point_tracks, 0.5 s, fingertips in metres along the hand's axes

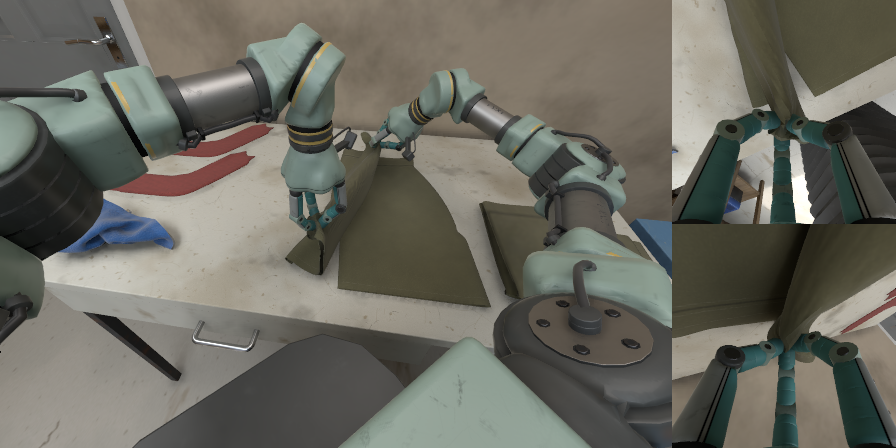R 120 -226 785, -46 18 87, -75 -60 -27, 3, tips 0 -9 146, 15 7 146, -1 4 146. L -34 -6 495, 0 70 71, 99 11 -11, 4, tips 0 9 146, 11 -4 146, -7 -7 146. Base. Head -35 45. Camera 1262, 0 -70 -71
0: (408.0, 119.3, 0.680)
1: (381.4, 143.8, 0.788)
2: (375.4, 138.1, 0.782)
3 thumb: (0.000, -0.009, 0.146)
4 index: (0.015, 0.007, 0.146)
5 middle: (-0.001, 0.004, 0.146)
10: (311.6, 160.0, 0.410)
11: (322.5, 220.2, 0.494)
12: (308.9, 218.7, 0.496)
13 thumb: (0.000, 0.009, 0.146)
14 index: (0.011, -0.004, 0.146)
15 middle: (-0.007, -0.007, 0.146)
base: (0.000, 0.000, 0.000)
head: (-0.609, 0.785)

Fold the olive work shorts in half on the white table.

0: (410.2, 119.4, 0.680)
1: (386.6, 146.9, 0.792)
2: (373.8, 134.6, 0.778)
3 thumb: (0.000, 0.017, 0.128)
4 index: (-0.017, -0.010, 0.121)
5 middle: (0.028, -0.017, 0.116)
10: (315.2, 159.9, 0.408)
11: (332.2, 221.2, 0.491)
12: (304.5, 217.9, 0.496)
13 thumb: (0.000, -0.017, 0.128)
14 index: (-0.022, 0.012, 0.120)
15 middle: (0.023, 0.014, 0.119)
head: (-0.610, 0.785)
